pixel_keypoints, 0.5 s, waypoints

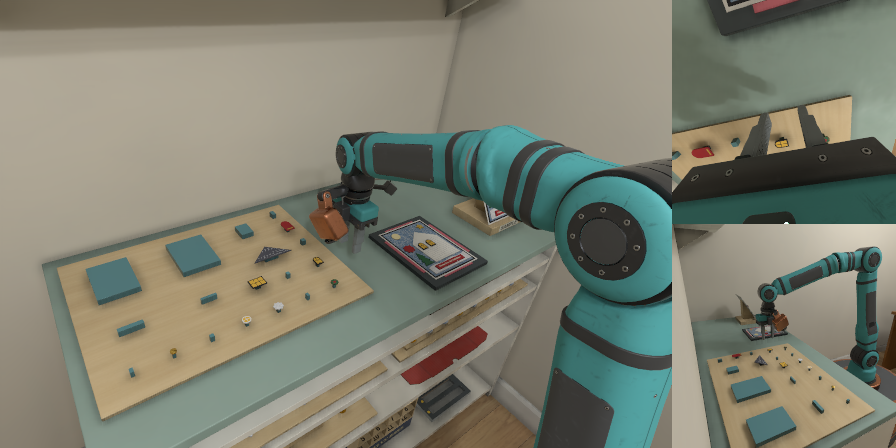R 33 43 985, -7 83 55, 59 48 -65, 38. Camera 1417, 8 -83 -55

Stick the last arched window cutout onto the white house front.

R486469476476528478490547477
